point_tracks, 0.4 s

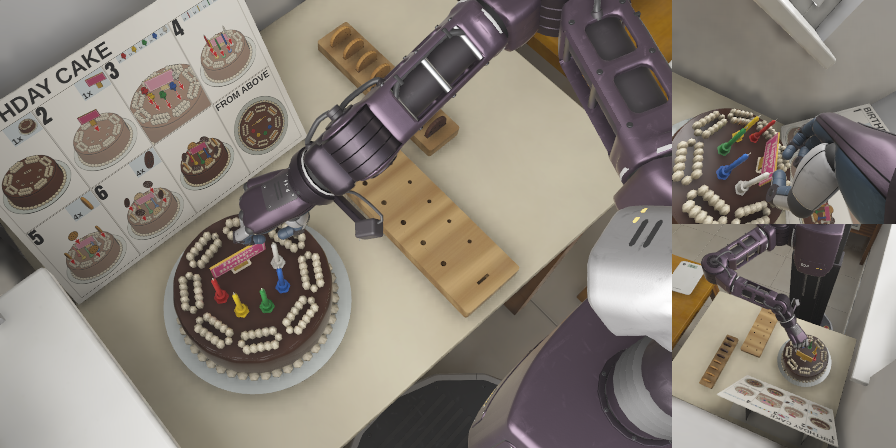R -78 17 870, -7 39 92, -96 21 -16, 6, tips 14 26 91, 15 53 91, 5 36 62, -8 34 55, -18 33 50. Base. Camera 991, -1 -40 -92
0: (269.2, 194.7, 0.760)
1: (281.0, 234.7, 0.872)
2: (259.6, 239.3, 0.868)
3: (0.014, 0.026, 0.091)
4: (0.015, 0.053, 0.091)
5: (0.005, 0.036, 0.062)
6: (-0.008, 0.034, 0.055)
7: (-0.018, 0.033, 0.050)
base: (0.000, 0.000, 0.000)

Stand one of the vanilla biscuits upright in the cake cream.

0: (268.9, 192.8, 0.756)
1: (281.8, 233.0, 0.869)
2: (258.4, 238.1, 0.864)
3: (0.014, 0.023, 0.095)
4: (0.014, 0.057, 0.097)
5: (0.005, 0.037, 0.067)
